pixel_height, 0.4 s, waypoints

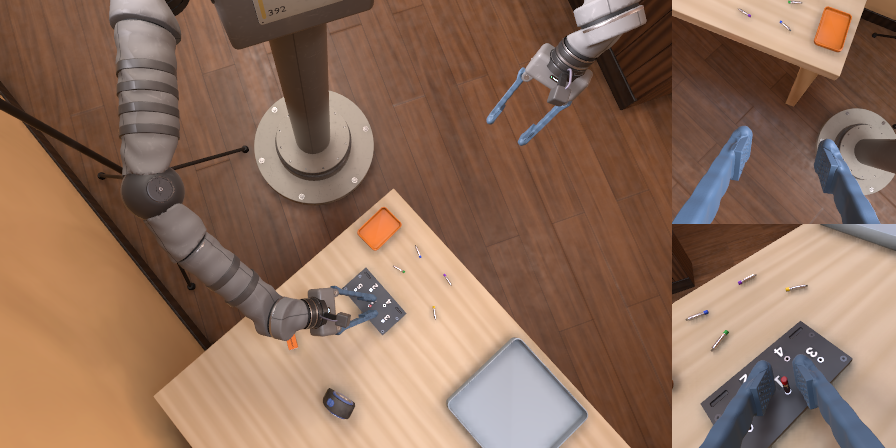R 81 1009 -41, 78 62 6, 8 0 -100, 18. L 354 807 325, -25 91 -34, -80 0 59, 60. Camera 1053, 0 99 15, 100 0 0

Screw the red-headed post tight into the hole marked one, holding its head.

R369305044500500500482 L510125246500500500500
